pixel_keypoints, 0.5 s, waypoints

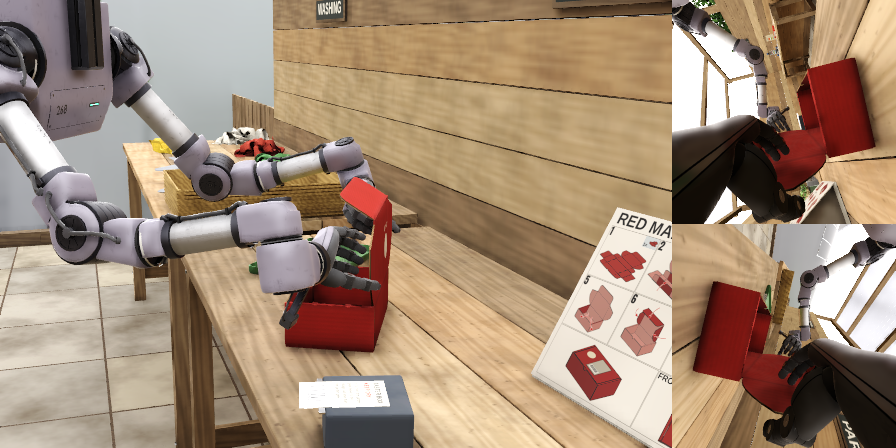R 43 82 1277, 82 26 51, -39 -40 83, 56, tips 15 12 124, 24 82 126, 5 82 125, -14 83 122, -35 82 110. L 96 8 1596, 64 51 -58, 66 3 76, 56, tips 15 -11 125, 24 -82 125, 5 -82 125, -14 -83 122, -35 -82 109. Base. Camera 523, 1 -97 -23

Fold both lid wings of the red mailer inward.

R465538532536583520524554519t500500500i500500500m500500500r500500500l500501500 L502467477554509485537509483t500500499i500500500m500501500r500500500l500500500
